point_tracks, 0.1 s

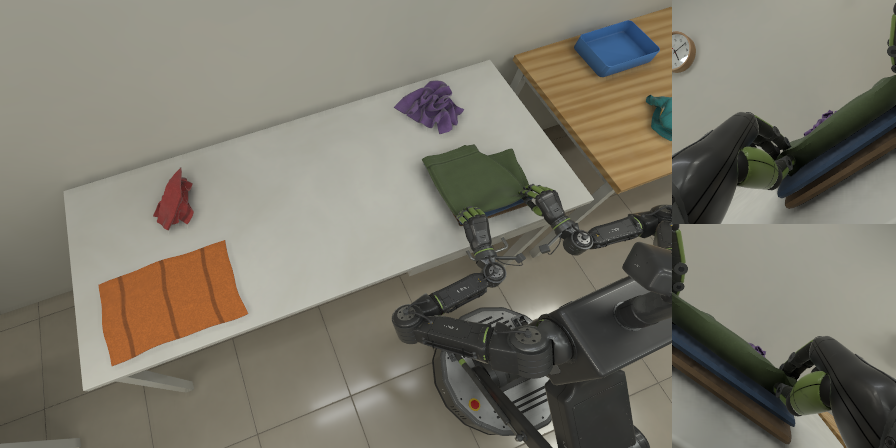R 632 -94 1375, -34 -38 86, -32 -81 -49, 1, tips 17 45 122, 21 60 127, 5 60 127, -13 50 122, -27 52 109. L 439 -30 1346, -15 -45 88, 14 87 47, 0, tips 20 -48 121, 23 -64 127, 3 -55 125, -13 -52 122, -27 -53 109. Base. Camera 2066, -2 -43 -90
0: (551.4, 207.3, 1.271)
1: (523.2, 197.5, 1.380)
2: (522.6, 192.4, 1.370)
3: (0.017, 0.045, 0.122)
4: (0.021, 0.060, 0.127)
5: (0.005, 0.060, 0.127)
6: (-0.013, 0.050, 0.122)
7: (-0.027, 0.052, 0.109)
10: (485.8, 231.0, 1.240)
11: (468.3, 216.6, 1.351)
12: (468.4, 211.3, 1.341)
13: (0.020, -0.048, 0.121)
14: (0.023, -0.064, 0.127)
15: (0.003, -0.055, 0.125)
16: (-0.013, -0.052, 0.122)
17: (-0.027, -0.053, 0.109)
base: (0.000, 0.000, 0.000)

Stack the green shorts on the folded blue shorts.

0: (551.5, 207.3, 1.271)
1: (523.3, 197.5, 1.379)
2: (522.7, 192.5, 1.369)
3: (0.019, 0.067, 0.111)
4: (0.020, 0.041, 0.119)
5: (0.005, 0.051, 0.122)
6: (-0.013, 0.055, 0.122)
7: (-0.028, 0.057, 0.109)
10: (485.8, 231.1, 1.240)
11: (468.2, 216.8, 1.351)
12: (468.3, 211.4, 1.341)
13: (0.019, -0.066, 0.111)
14: (0.020, -0.042, 0.118)
15: (0.004, -0.052, 0.122)
16: (-0.013, -0.056, 0.122)
17: (-0.028, -0.058, 0.109)
